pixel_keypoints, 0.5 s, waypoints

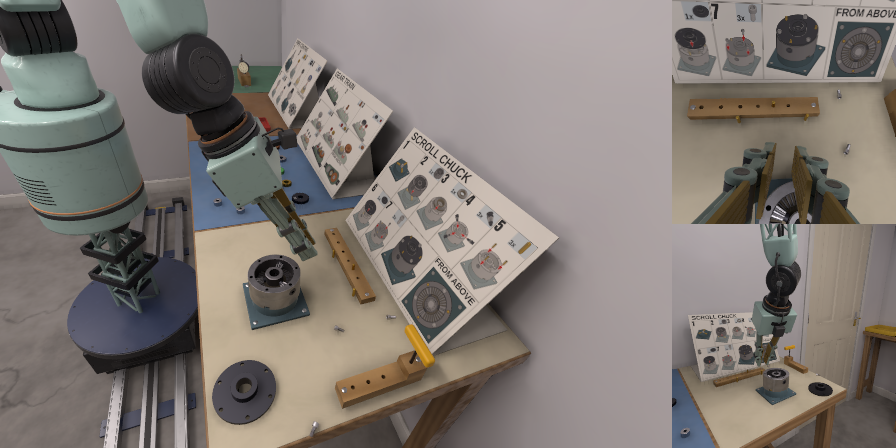R -62 38 636, 38 68 63, 18 61 -77, 22. Base. Camera 1419, 9 -78 -62

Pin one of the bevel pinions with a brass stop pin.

R475480626509521599511544597 B500500500
